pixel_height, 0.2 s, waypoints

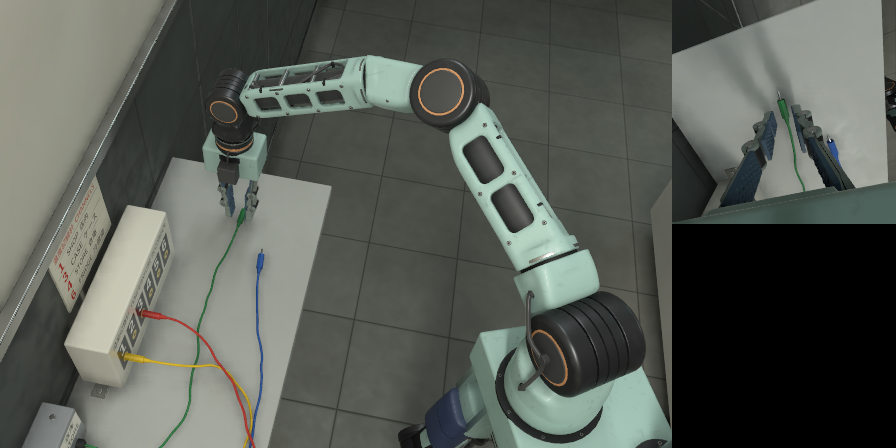R -115 1082 823, 0 100 0, 98 0 -22, 26. Base. Camera 1123, 5 81 59, 100 -6 0

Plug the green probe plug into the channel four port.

R239211027500500500500 B500500500
